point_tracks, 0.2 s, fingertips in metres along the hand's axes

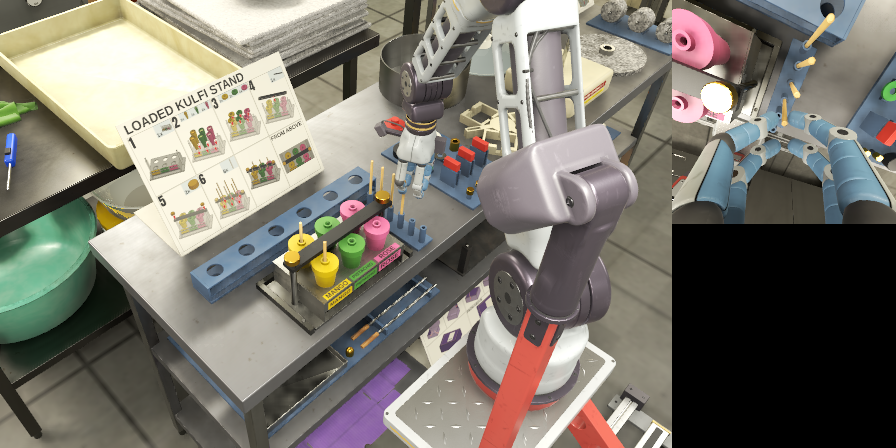R 160 -78 1303, -1 72 70, 38 -64 67, 9, tips 18 -13 146, 18 12 147, -18 12 147, -18 -12 147. Camera 992, 0 -71 -70
0: (417.8, 138.5, 1.220)
1: (410.0, 189.5, 1.294)
2: (414.2, 181.1, 1.313)
3 thumb: (0.018, -0.013, 0.146)
4 index: (0.018, 0.012, 0.147)
5 middle: (-0.018, 0.012, 0.147)
6 ring: (-0.018, -0.012, 0.147)

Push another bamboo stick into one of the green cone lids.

0: (417.8, 138.1, 1.219)
1: (410.6, 188.0, 1.296)
2: (413.6, 181.9, 1.310)
3 thumb: (0.018, -0.009, 0.146)
4 index: (0.018, 0.007, 0.147)
5 middle: (-0.018, 0.007, 0.147)
6 ring: (-0.018, -0.007, 0.147)
